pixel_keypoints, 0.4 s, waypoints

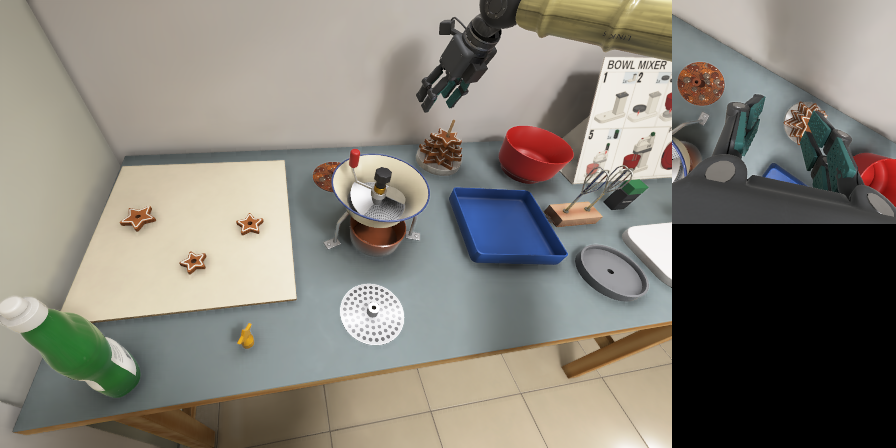R 238 -296 724, -21 34 92, 92 -25 30, 59. Base. Camera 555, 8 -65 -76

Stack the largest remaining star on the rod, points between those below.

R564274464527341463555332471
